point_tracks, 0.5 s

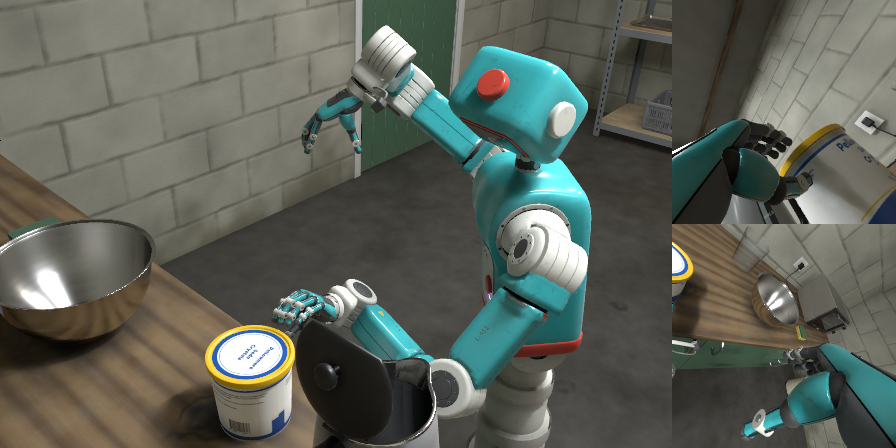R -5 -115 1018, 0 87 50, -100 -2 4, 63, tips 10 -8 81, 14 69 82, 3 70 83, -8 70 80, -19 69 68. L -75 144 926, -58 58 -57, 13 76 63, 30, tips 10 -10 82, 14 -50 83, 3 -51 82, -8 -52 80, -19 -53 72. Camera 1585, -1 -87 -49
0: (331.5, 69.9, 0.959)
1: (359.3, 147.8, 1.017)
2: (304.5, 146.9, 1.020)
3: (0.010, -0.008, 0.081)
4: (0.014, 0.069, 0.082)
5: (0.003, 0.070, 0.083)
6: (-0.008, 0.070, 0.080)
7: (-0.019, 0.069, 0.068)
10: (331.3, 273.5, 0.995)
11: (283.9, 339.1, 0.942)
12: (277.1, 314.9, 0.910)
13: (0.010, -0.010, 0.082)
14: (0.014, -0.050, 0.083)
15: (0.003, -0.051, 0.082)
16: (-0.008, -0.052, 0.080)
17: (-0.019, -0.053, 0.072)

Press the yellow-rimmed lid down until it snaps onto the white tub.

0: (331.7, 69.8, 0.958)
1: (359.5, 147.8, 1.016)
2: (304.7, 146.9, 1.020)
10: (339.1, 244.8, 0.941)
11: (289.4, 317.6, 0.930)
12: (272.8, 298.8, 0.894)
17: (-0.018, -0.053, 0.072)
